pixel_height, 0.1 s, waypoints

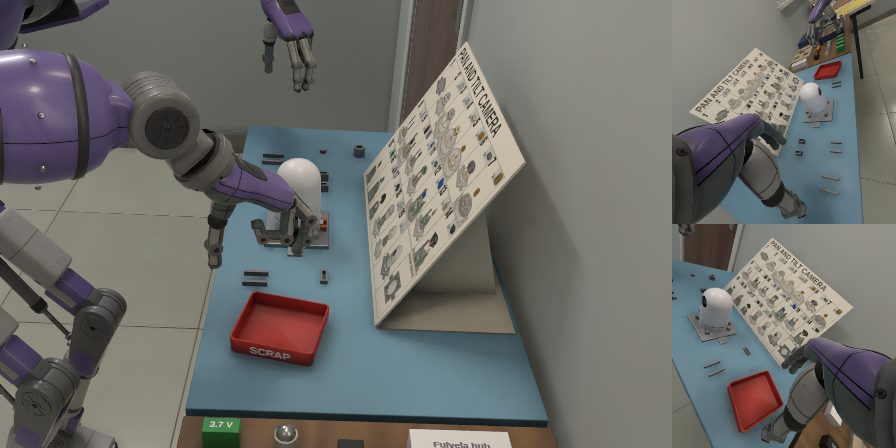R -67 481 667, 0 100 0, 91 0 42, 84, tips 16 -3 124, 24 96 125, 6 96 125, -10 40 66. L -66 468 1188, -1 100 -1, -65 0 76, 83, tips 15 2 124, 24 -96 125, 6 -96 125, -10 -40 66. Base. Camera 633, 3 55 83, 100 -6 0

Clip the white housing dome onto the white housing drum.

R256248152500499500501t500499500i500500500m500500500r500500500 L283076153501492500501t500501500i500499500m500500500r500500500 B500500499
